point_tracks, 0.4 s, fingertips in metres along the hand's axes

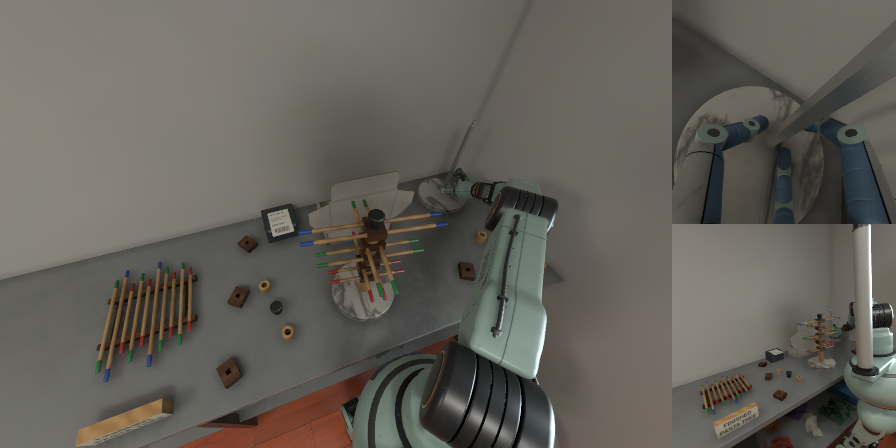R 465 -162 1043, -33 -26 91, 92 -29 25, 42, tips 0 -29 146, 25 14 146, -25 15 146. Base. Head -22 50. Camera 766, 0 -64 -77
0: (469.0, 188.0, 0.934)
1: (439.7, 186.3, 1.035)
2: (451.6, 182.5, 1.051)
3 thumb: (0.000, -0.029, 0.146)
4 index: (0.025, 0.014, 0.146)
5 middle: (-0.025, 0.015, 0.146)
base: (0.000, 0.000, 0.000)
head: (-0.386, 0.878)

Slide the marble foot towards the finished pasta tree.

0: (469.0, 188.0, 0.934)
1: (441.0, 185.8, 1.037)
2: (450.3, 182.9, 1.049)
3 thumb: (0.000, -0.022, 0.146)
4 index: (0.018, 0.011, 0.146)
5 middle: (-0.020, 0.011, 0.146)
